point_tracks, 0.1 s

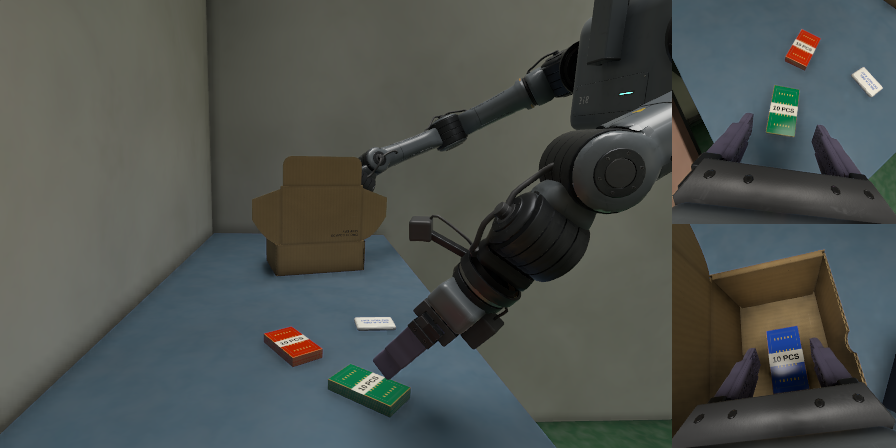R -58 60 1155, -59 81 -4, -31 -18 93, 69. L 87 153 521, -52 68 52, 61 -14 78, 81. Base. Camera 325, 3 -98 -18
0: (339.7, 209.5, 1.159)
1: (317.9, 249.0, 1.113)
2: (309.4, 241.5, 1.196)
10: (473.4, 289.4, 0.458)
11: (424.2, 333.9, 0.560)
12: (384.5, 364.4, 0.481)
base: (0.000, 0.000, 0.000)

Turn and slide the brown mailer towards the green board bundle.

0: (340.3, 194.3, 1.156)
1: (317.9, 232.4, 1.121)
2: (311.1, 228.1, 1.176)
10: (473.2, 289.3, 0.458)
11: (424.1, 333.9, 0.560)
12: (384.4, 364.3, 0.481)
